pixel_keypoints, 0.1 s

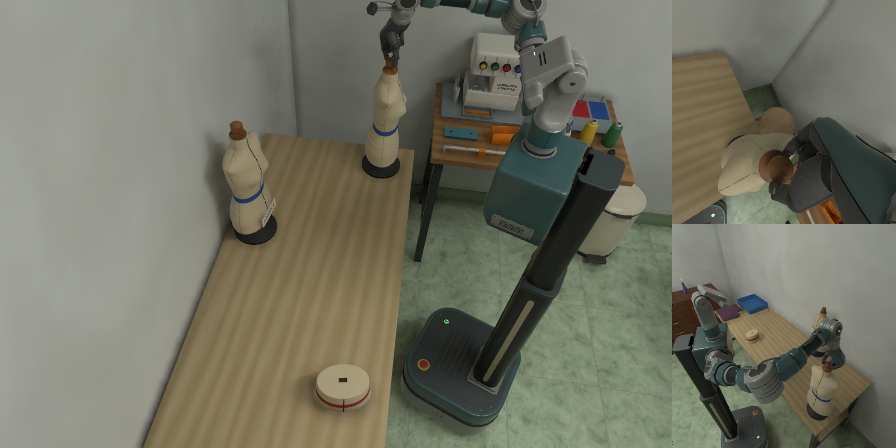R 169 -499 1536, 13 86 49, -35 -42 84, 17, tips 14 25 124, 15 69 125, 7 45 63, -10 42 56, -22 41 51. Base. Camera 2113, 0 -63 -78

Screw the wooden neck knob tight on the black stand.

R559193501553257503554255496t503515497i502487497m500500501r500500500l501500501 B500500500
